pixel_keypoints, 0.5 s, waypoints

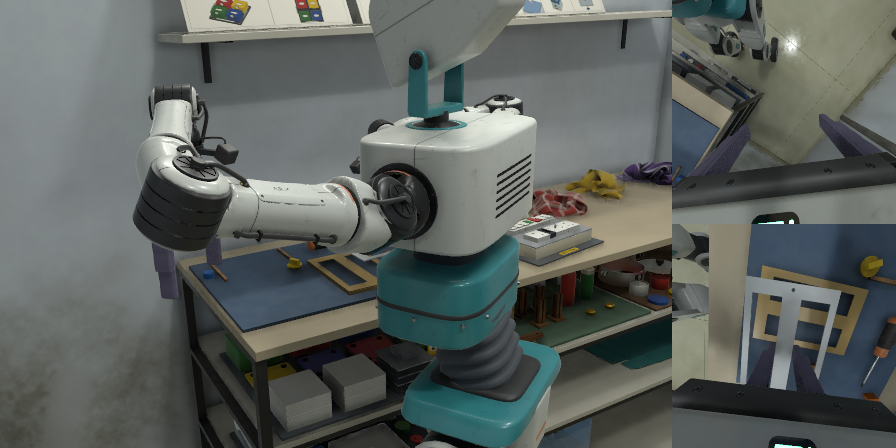R 123 33 1611, 5 95 32, -50 -25 83, 31. L -223 76 1019, 3 95 31, -30 30 -90, 128. Base. Camera 634, -4 -95 -31

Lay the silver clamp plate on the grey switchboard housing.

R612434541615502549610499533 L349461500 B500500500
